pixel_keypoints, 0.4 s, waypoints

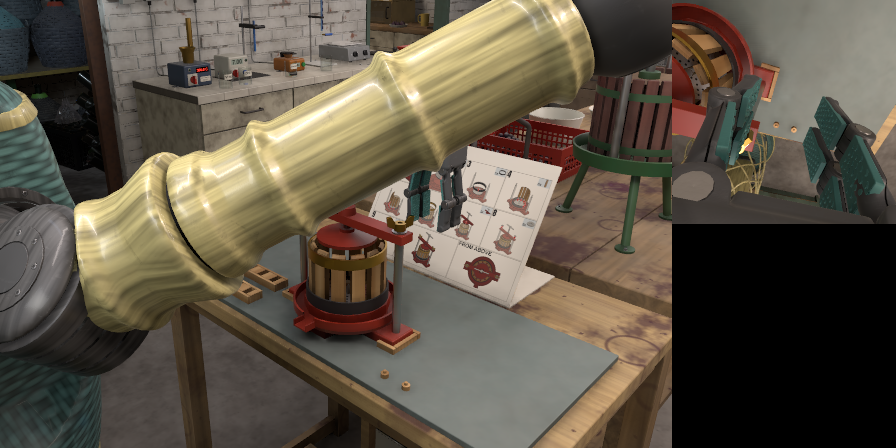R 164 -18 1050, 0 92 39, 71 28 -65, 50. Base. Camera 652, 0 -92 -39

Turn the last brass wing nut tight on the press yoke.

R588396446568495448600512449 B500500500
